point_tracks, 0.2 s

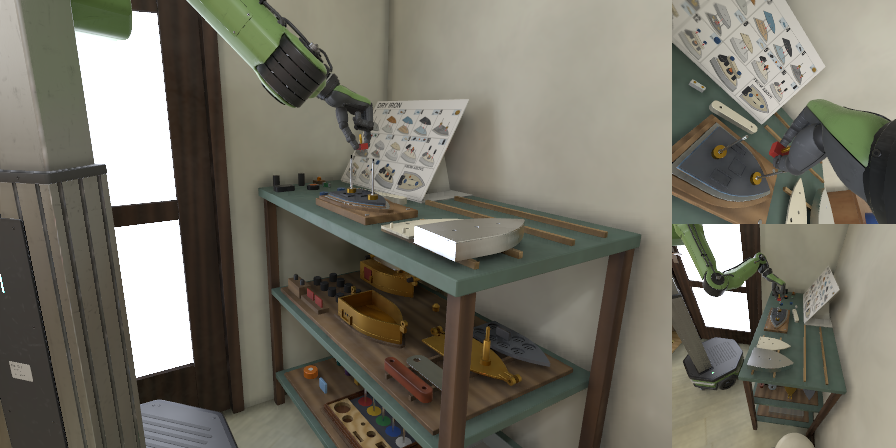R 60 -195 1050, 25 97 6, 87 -25 43, 6, tips 15 32 125, 16 62 126, 7 44 63, -10 43 56. Base. Camera 1050, -1 -97 -26
0: (347.7, 92.2, 1.043)
1: (355.4, 142.6, 1.044)
2: (364.8, 140.7, 1.056)
3: (0.015, 0.032, 0.125)
4: (0.016, 0.062, 0.126)
5: (0.007, 0.044, 0.063)
6: (-0.010, 0.043, 0.056)
base: (0.000, 0.000, 0.000)

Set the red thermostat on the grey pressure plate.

0: (347.9, 92.3, 1.044)
1: (356.5, 142.3, 1.046)
2: (363.6, 140.9, 1.055)
3: (0.016, 0.043, 0.122)
4: (0.018, 0.051, 0.123)
